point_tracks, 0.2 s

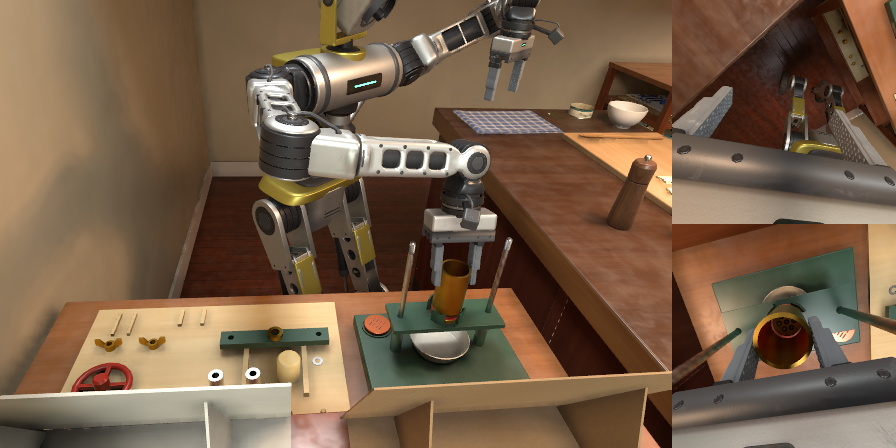R 207 94 806, -2 95 30, -99 2 -14, 53. L 391 -315 1078, -5 84 53, -69 36 -63, 110. Base. Camera 703, 5 -84 -54
0: (459.6, 210.8, 0.770)
1: (472.4, 275.5, 0.811)
2: (432.7, 277.2, 0.801)
10: (514.0, 35.3, 1.014)
11: (487.5, 94.5, 1.037)
12: (513.2, 84.9, 1.119)
base: (0.000, 0.000, 0.000)

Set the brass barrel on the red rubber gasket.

0: (458.6, 213.6, 0.773)
1: (469.6, 278.0, 0.814)
2: (433.8, 279.6, 0.804)
10: (513.8, 35.2, 1.014)
11: (487.3, 94.3, 1.037)
12: (513.0, 84.7, 1.119)
